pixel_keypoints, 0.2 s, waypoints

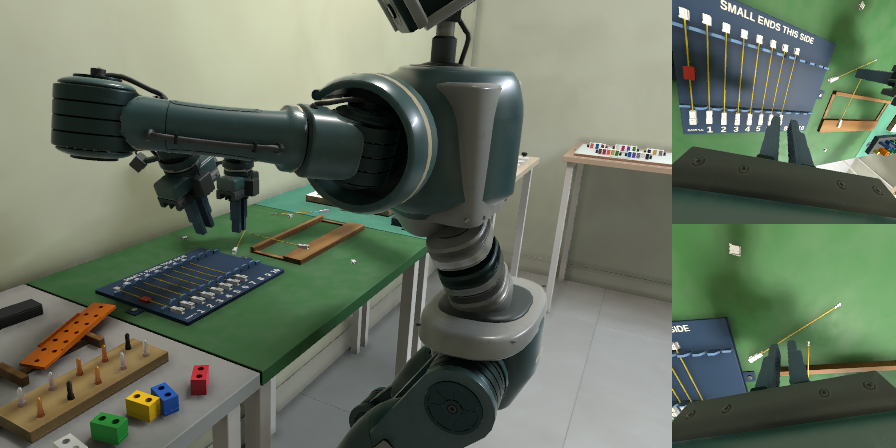R -222 4 1284, -4 96 29, 35 -26 90, 12. L -243 0 1033, 15 79 60, 47 -59 66, 12. Base. Camera 446, 4 -95 -30

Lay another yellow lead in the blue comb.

R402425501401507489404496512 L345410453377478466367497468 B500500500
